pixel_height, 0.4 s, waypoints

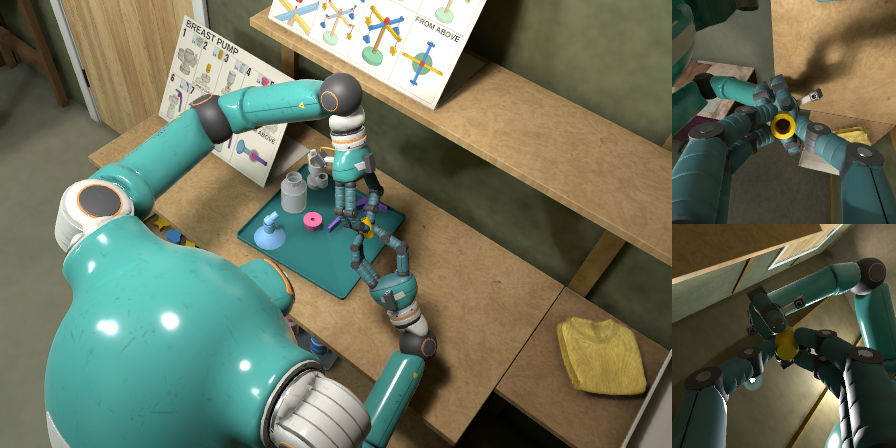R 114 882 658, -44 -70 57, -83 55 3, 16, tips 0 -16 145, 12 17 147, -12 16 146. L 101 862 676, 24 87 -44, 65 19 73, 12, tips 0 16 145, 12 -13 146, -12 -13 146. Base. Camera 1176, 5 79 61, 100 -6 0

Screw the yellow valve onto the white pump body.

R370235293500500500485t500510496i500491497m500492497 L364220315500500500488t500490497i500507498m500508497 B499500500
